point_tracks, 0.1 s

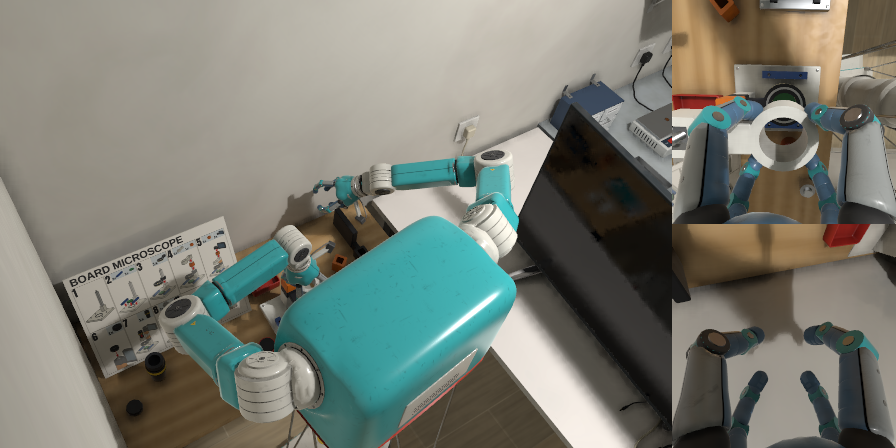R -33 -75 1896, -72 20 66, -64 -56 -53, 52, tips 0 -33 123, 33 0 123, 0 33 123, -32 0 123. L -73 153 1687, 12 50 86, 97 12 -20, 52, tips 0 33 122, 34 0 123, 0 -32 122, -32 0 123. Base. Camera 2414, 8 -61 -79
0: (354.9, 186.7, 1.816)
1: (331.6, 203.9, 1.915)
2: (315.2, 189.2, 1.877)
3: (0.000, -0.033, 0.123)
4: (0.033, 0.000, 0.123)
5: (0.000, 0.033, 0.123)
6: (-0.032, 0.000, 0.123)
10: (298.1, 262.5, 1.583)
11: (319.9, 285.6, 1.679)
12: (292.4, 281.7, 1.694)
13: (0.000, 0.033, 0.122)
14: (0.034, 0.000, 0.123)
15: (0.000, -0.032, 0.122)
16: (-0.032, 0.000, 0.123)
base: (0.000, 0.000, 0.000)

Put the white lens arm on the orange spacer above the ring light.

0: (354.8, 186.7, 1.816)
1: (331.5, 203.8, 1.915)
2: (315.1, 189.1, 1.877)
3: (0.000, -0.032, 0.123)
5: (0.000, 0.032, 0.123)
10: (297.6, 267.9, 1.605)
11: (316.3, 290.4, 1.701)
12: (294.8, 287.4, 1.713)
13: (0.000, 0.008, 0.112)
14: (-0.001, 0.000, 0.106)
15: (0.000, 0.001, 0.106)
16: (0.001, -0.003, 0.106)
